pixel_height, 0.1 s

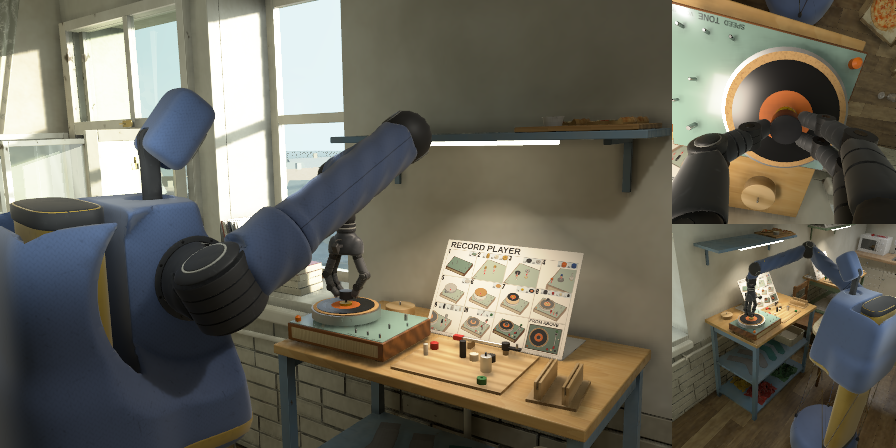R 17 478 1785, -1 100 -1, -88 -1 48, 32, tips 0 -27 176, 15 27 178, -15 26 178. Base. Camera 623, 0 15 99, 100 3 0

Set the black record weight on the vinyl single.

R346291140500500500485t500513496i500489497m500491498 B500500500
